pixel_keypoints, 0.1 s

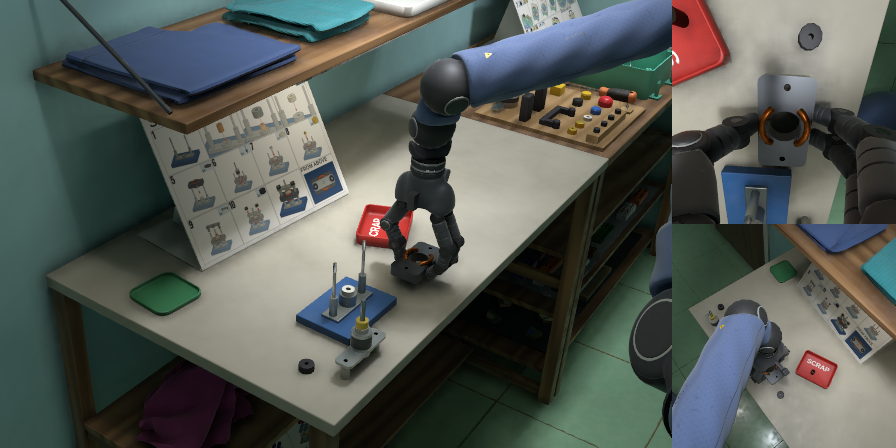R 150 62 1609, -4 86 50, 82 32 -48, 52, tips 0 -37 176, 15 37 178, -15 37 178. Base. Camera 904, 3 -86 -50

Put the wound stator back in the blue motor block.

R586431482567511481593526485t500524493i500480495m500480495 B500500500
